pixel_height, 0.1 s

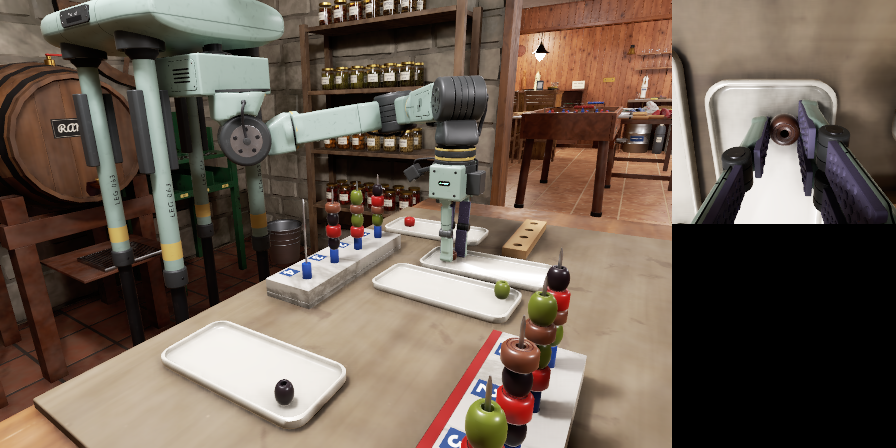R 188 255 674, 0 100 0, 57 0 82, 21. Base. Camera 291, -1 29 96, 100 3 0

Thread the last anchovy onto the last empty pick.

R449245040500500500498
